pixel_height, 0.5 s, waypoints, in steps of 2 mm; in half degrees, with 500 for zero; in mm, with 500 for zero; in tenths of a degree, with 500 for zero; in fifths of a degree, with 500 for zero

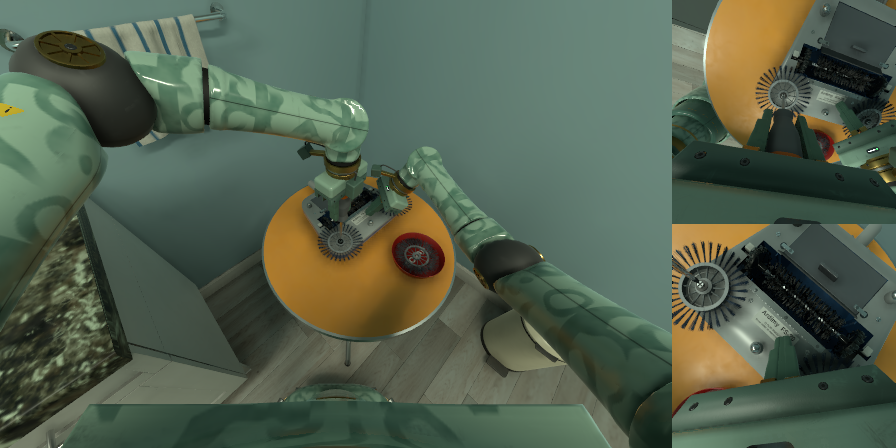R 106 523 458, -51 86 3, -12 -11 99, 0. L 10 399 353, -1 100 1, 68 0 73, 32. Base. Head 0 52. Camera 1334, 0 79 62, 100 0 0

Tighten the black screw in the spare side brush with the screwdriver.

R369212402500500499501 L340211463500529500468 B500500500
